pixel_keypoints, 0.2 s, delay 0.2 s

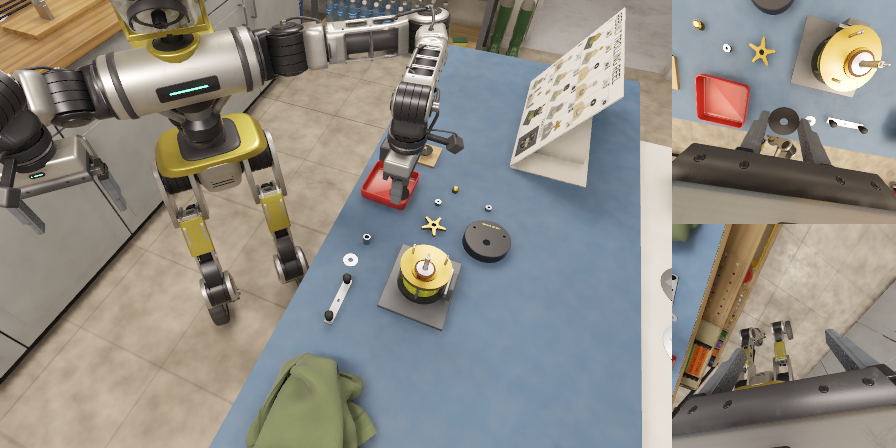R -398 -17 633, 2 61 80, -93 30 -20, 110. L 131 -70 832, 3 61 79, -41 73 -55, 41. Base. Camera 793, -2 -61 -79

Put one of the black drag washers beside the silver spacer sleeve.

R197398500 L558413610549484602557457595 B500500500
